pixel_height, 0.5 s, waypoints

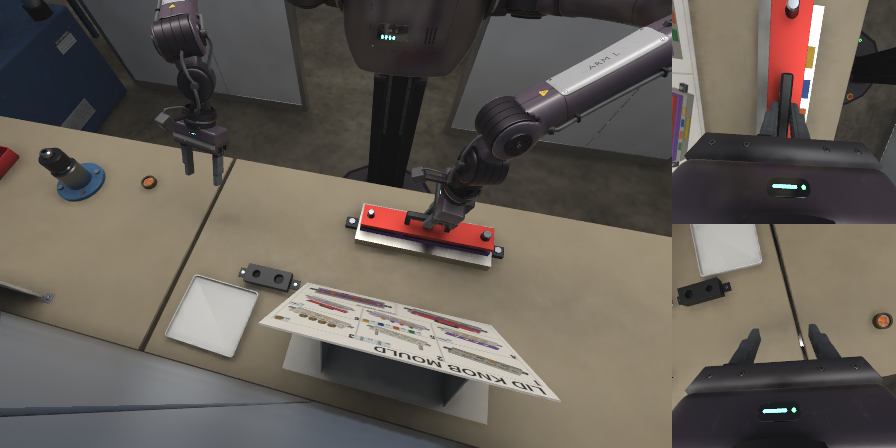R -337 623 468, -20 87 -46, -91 1 41, 70. L 182 664 361, -22 97 5, 24 0 97, 16. Base. Camera 767, -4 88 47, 100 4 0

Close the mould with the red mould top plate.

R203174144 L429217107500500500515 B500500500
